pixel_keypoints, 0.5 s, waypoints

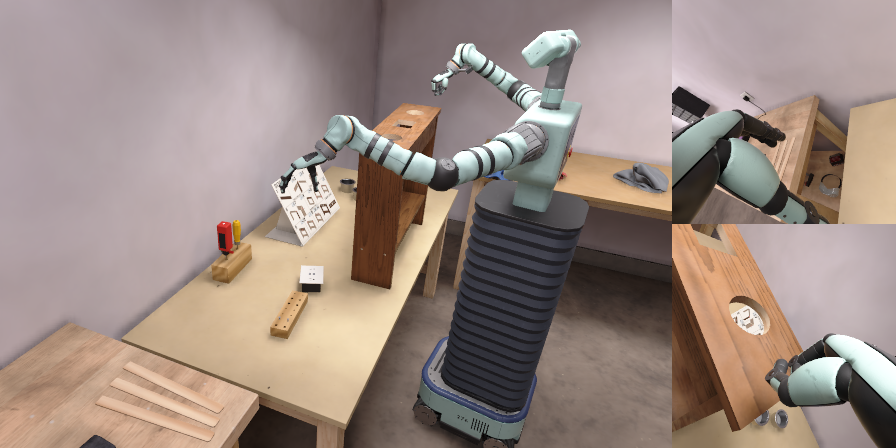R 434 -544 2014, -4 88 48, -100 0 -8, 0, tips 29 54 86, 17 35 54, 5 34 53. L -101 -98 1309, -17 89 42, 91 -3 42, 81, tips 13 10 103, 18 -86 105, 4 -89 105. Base. Camera 1787, 4 -88 -47

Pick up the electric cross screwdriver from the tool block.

R603266499601309499597309499t500501500i500500500m500500500 L467386499478447499445448499t500500500i500497499m500500500 B498631344
